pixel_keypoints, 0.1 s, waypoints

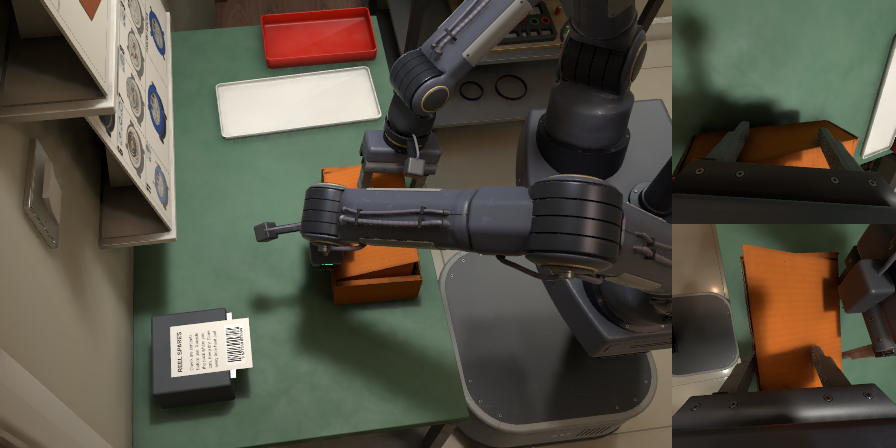R 81 -42 1108, -16 67 72, -98 -1 -20, 71. L -23 16 1125, -6 12 99, -8 -99 12, 90. Base. Camera 1035, 3 -50 -87

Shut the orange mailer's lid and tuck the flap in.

R565374500574460500523458501 L488500500 B500500500
